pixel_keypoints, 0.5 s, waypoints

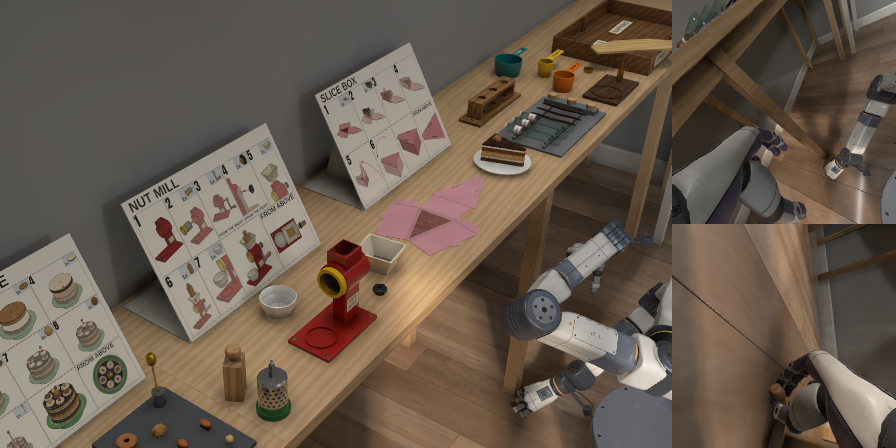R 585 576 2670, -32 42 85, -84 28 -46, 15, tips 15 33 124, 23 64 126, 6 61 125, -10 40 63, -21 39 57. L 638 139 2187, -1 84 55, 18 54 -82, 75, tips 15 -2 125, 24 -91 125, 6 -92 126, -10 -40 66, -21 -39 59. Base. Camera 1956, 1 -84 -55

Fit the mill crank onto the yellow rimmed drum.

R708749493691761492686765494t502519493i499486496m500490496r500500495l500500497 L755522500754595502740564499t500500500i500500500m500500500r500500500l500500499 B500500500
